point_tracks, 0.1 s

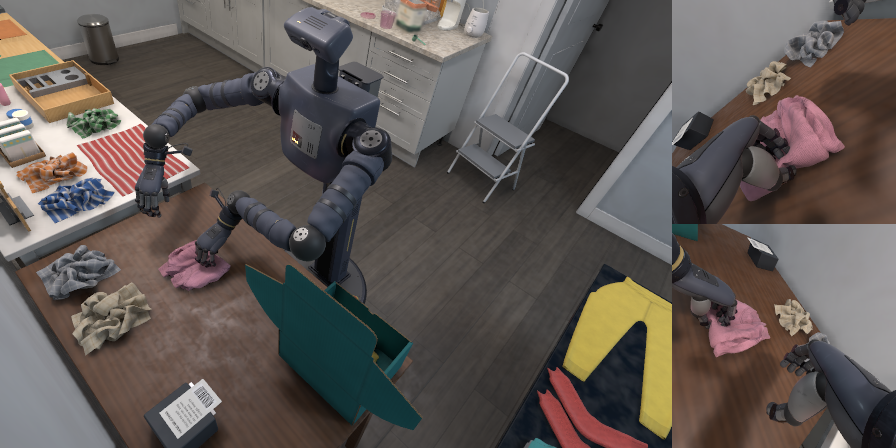R -564 -58 1295, -6 71 70, -14 69 -71, 57, tips 15 11 124, 21 83 125, 4 83 125, -12 83 121, -28 85 109. L -414 107 1297, -19 72 67, 66 -41 63, 16, tips 15 -31 125, 21 -61 126, 4 -62 125, -12 -61 122, -28 -56 110. Base. Camera 1057, 11 -70 -71
0: (150.9, 175.8, 1.211)
1: (165.9, 197.5, 1.322)
2: (155.3, 213.2, 1.268)
3: (0.015, 0.011, 0.124)
4: (0.021, 0.083, 0.125)
5: (0.004, 0.083, 0.125)
6: (-0.012, 0.083, 0.121)
7: (-0.028, 0.085, 0.109)
10: (206.5, 230.1, 1.216)
11: (212.1, 253.6, 1.308)
12: (202.6, 258.7, 1.286)
13: (0.015, -0.031, 0.125)
14: (0.021, -0.061, 0.126)
15: (0.004, -0.062, 0.125)
16: (-0.012, -0.061, 0.122)
17: (-0.028, -0.056, 0.110)
base: (0.000, 0.000, 0.000)

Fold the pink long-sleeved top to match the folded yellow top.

0: (150.7, 175.9, 1.211)
1: (165.7, 197.7, 1.322)
2: (155.2, 213.3, 1.268)
4: (0.021, 0.082, 0.125)
7: (-0.028, 0.086, 0.109)
10: (207.0, 231.5, 1.221)
11: (211.6, 255.3, 1.311)
12: (205.2, 258.9, 1.296)
13: (0.015, -0.037, 0.125)
14: (0.021, -0.052, 0.125)
15: (0.004, -0.057, 0.125)
16: (-0.012, -0.056, 0.122)
17: (-0.027, -0.050, 0.110)
